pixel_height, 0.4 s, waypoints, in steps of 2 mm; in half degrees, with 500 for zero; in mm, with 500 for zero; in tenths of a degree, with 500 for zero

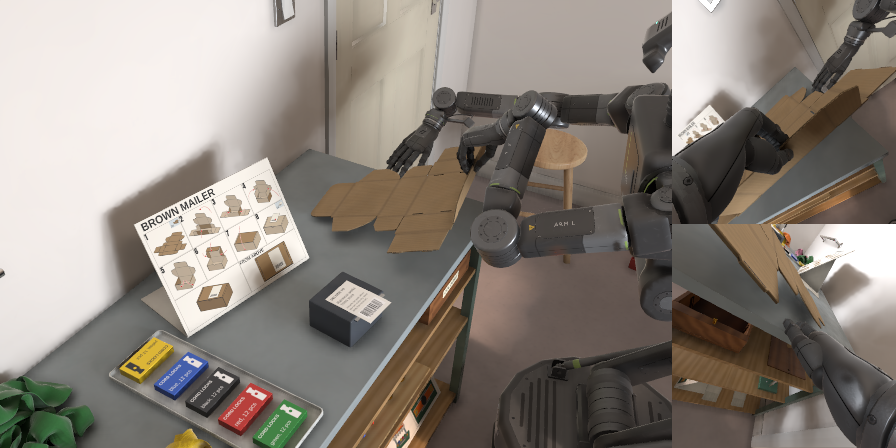R 237 1073 1723, -13 98 -14, -66 -19 -72, 30, tips 55 104 75, 27 143 97, 5 153 102, -18 145 98, -39 119 90. L 330 863 1417, -9 99 4, 83 10 -55, 0, tips 16 -41 123, 21 -53 126, 3 -51 124, -13 -48 121, -27 -50 110. Base. Camera 1831, 0 59 81, 100 0 0

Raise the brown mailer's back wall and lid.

R412185375497500504501t500500500i500500500m500500500r500499501l499502497 L473165484t502466481i498526486m501508496r502505497l500499500 B500500500
